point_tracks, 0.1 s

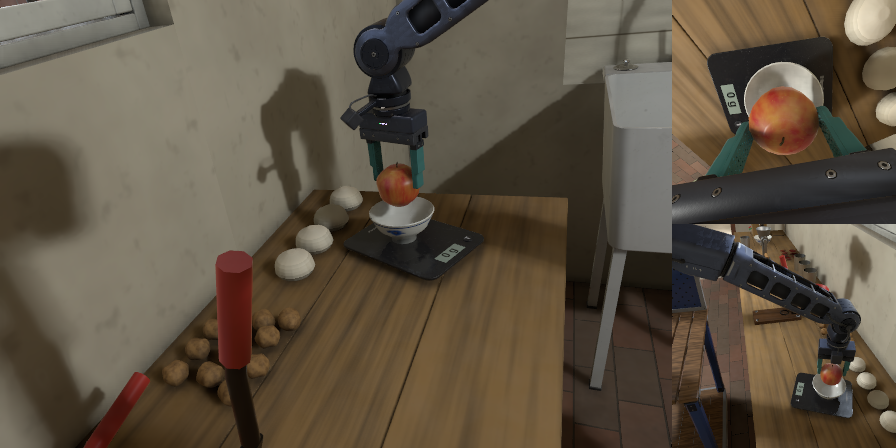R 110 -84 922, 15 87 47, -75 -21 62, 74. Camera 1318, -15 -87 -47
0: (390.2, 110.3, 0.866)
1: (419.2, 179.9, 0.892)
2: (375.6, 172.0, 0.951)

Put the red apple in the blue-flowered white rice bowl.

0: (390.6, 113.9, 0.869)
1: (416.3, 182.6, 0.900)
2: (378.9, 175.6, 0.950)
